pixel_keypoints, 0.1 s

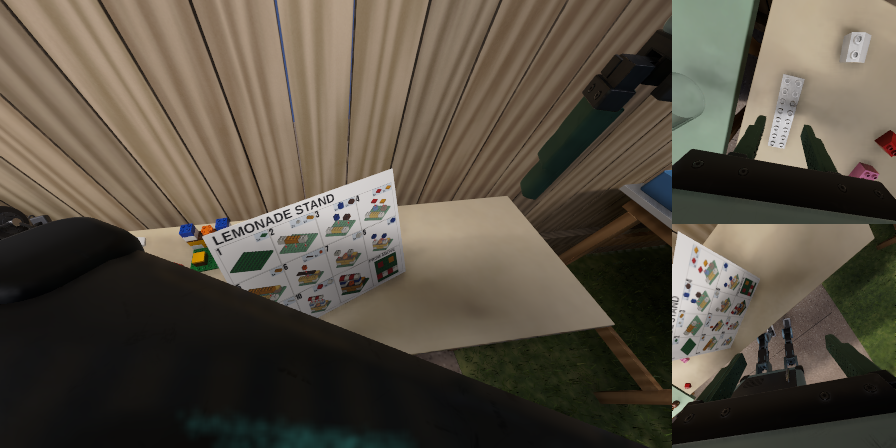R 223 -19 173, 0 62 79, 94 27 -21, 110. L -658 132 588, 0 62 79, 97 -19 15, 50. Base. Head 20 52. Camera 1377, 0 -62 -79

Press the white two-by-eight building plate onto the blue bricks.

R940120502 L206540510267571509237580509 B500500500
